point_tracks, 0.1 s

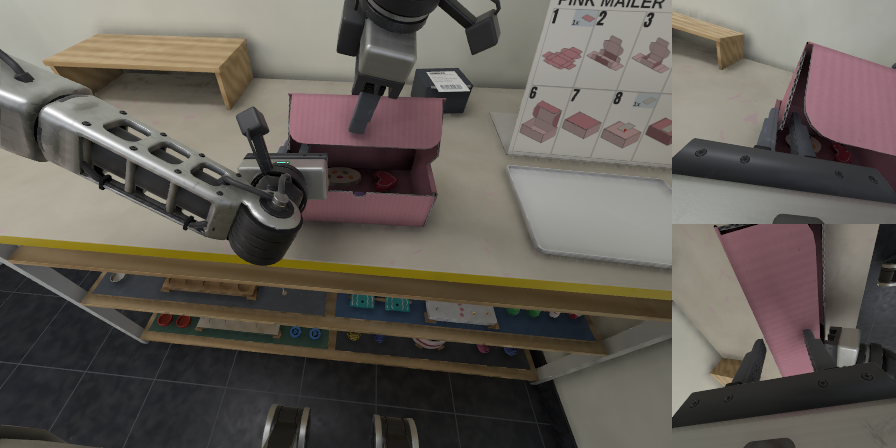R 31 -158 365, -18 33 93, -8 94 -34, 53. L -63 -124 446, 5 -61 79, 100 1 -5, 17. Base. Head 5 50. Camera 373, 0 -64 -77
0: (392.0, 9.7, 0.253)
1: (359.8, 83.5, 0.377)
2: (357.0, 126.5, 0.352)
10: (281.9, 183.8, 0.352)
11: (307.8, 147.0, 0.445)
12: (285.2, 147.0, 0.447)
base: (0.000, 0.000, 0.000)
head: (0.088, 0.872)

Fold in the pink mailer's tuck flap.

0: (391.7, 10.9, 0.255)
1: (359.8, 84.0, 0.379)
2: (357.0, 127.0, 0.353)
10: (277.6, 184.2, 0.344)
11: (306.1, 149.4, 0.441)
12: (283.4, 149.1, 0.442)
head: (0.090, 0.870)
